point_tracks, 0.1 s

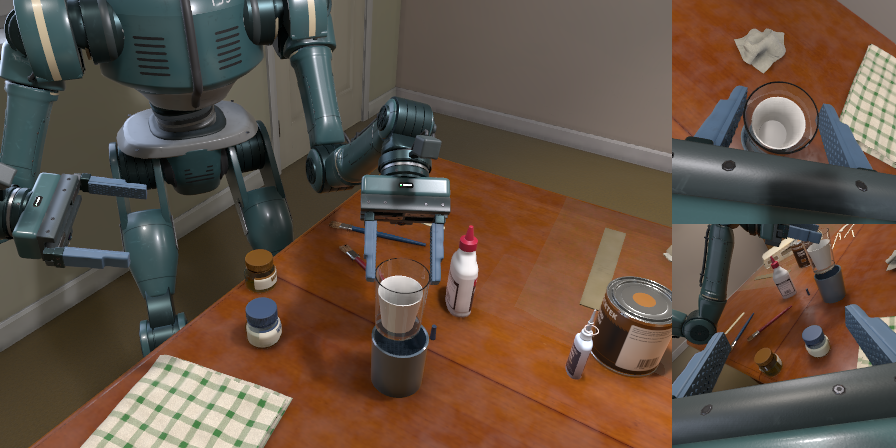R -269 -1 732, 98 10 18, 5 73 -68, 110. L 83 60 694, -5 94 -32, -100 -4 4, 68. Camera 633, 0 -82 -57
0: (28.6, 212.7, 0.710)
1: (137.4, 188.0, 0.776)
2: (117.5, 261.4, 0.688)
10: (403.5, 181.9, 0.732)
11: (366.3, 269.9, 0.696)
12: (437.8, 273.2, 0.692)

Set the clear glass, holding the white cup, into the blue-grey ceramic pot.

0: (28.5, 212.3, 0.710)
1: (137.2, 187.6, 0.776)
2: (117.4, 260.9, 0.688)
10: (404.3, 182.4, 0.729)
11: (369.4, 271.2, 0.691)
12: (438.2, 273.9, 0.688)
